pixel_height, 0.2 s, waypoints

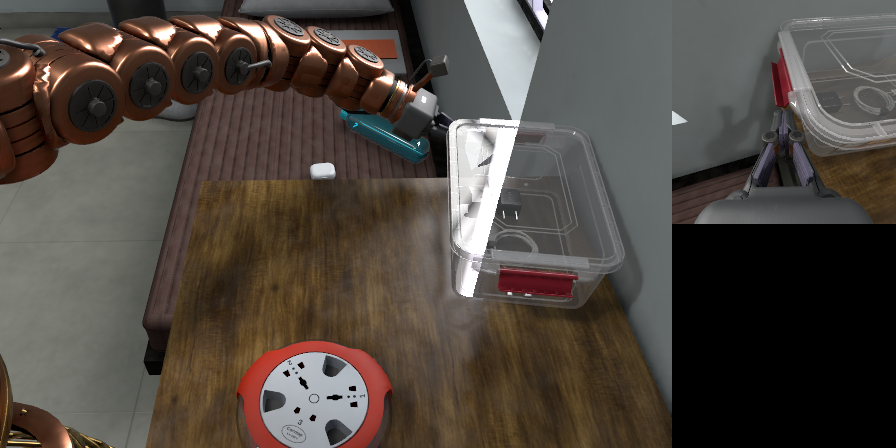R 226 583 767, 88 41 -23, -24 -2 -97, 0. Camera 641, 0 71 71, 100 0 0

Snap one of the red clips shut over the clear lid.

R479135066499500500500
